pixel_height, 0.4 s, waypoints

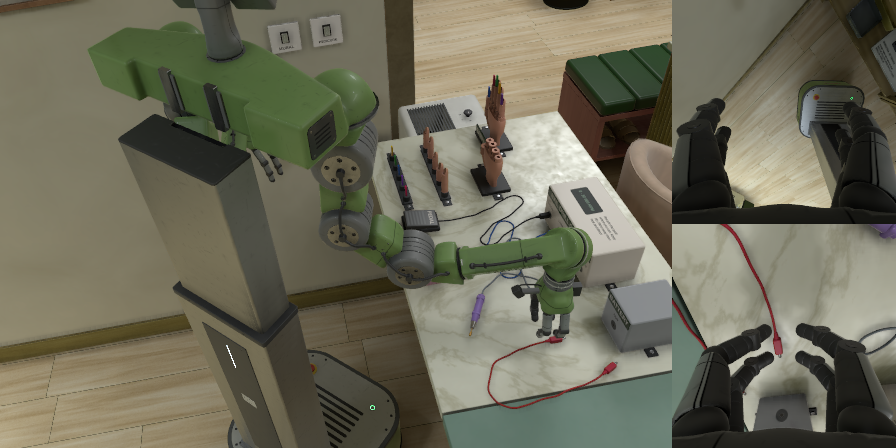R 345 1172 828, -3 100 1, -2 -1 100, 26, tips 18 -21 146, 18 21 147, -18 21 147, -18 -21 146. L -358 1124 1420, 0 100 0, 80 0 -60, 126, tips 18 74 147, 18 -74 147, -18 -74 147, -18 74 147. Base. Camera 1227, -8 70 71, 99 11 0

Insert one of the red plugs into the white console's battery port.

R546330046499499500499t499500500i500500499m500500500r500500500 L256165103 B500500500
